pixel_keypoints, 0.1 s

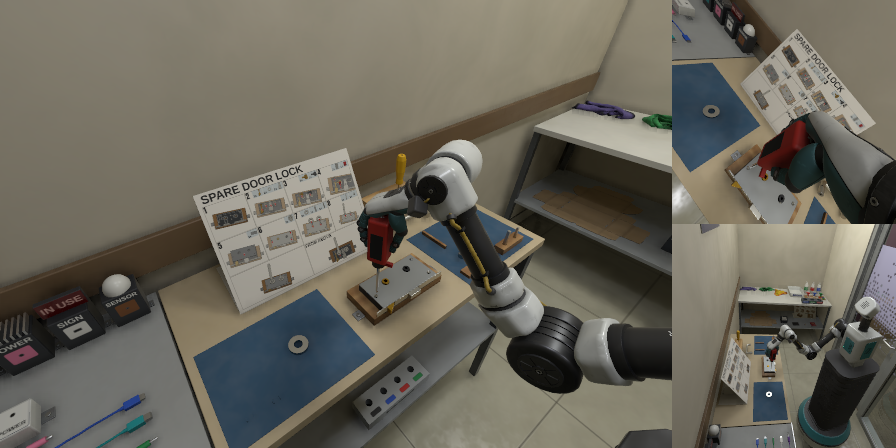R 91 39 669, 0 80 60, -85 -32 42, 35, tips 14 21 124, 24 71 126, 8 72 125, -10 43 56, -22 42 50. Base. Camera 1452, -3 -79 -61

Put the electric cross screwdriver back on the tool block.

R552447507555527511538517502t506544480i497475491m497475489r500500500l501499500 B500500500
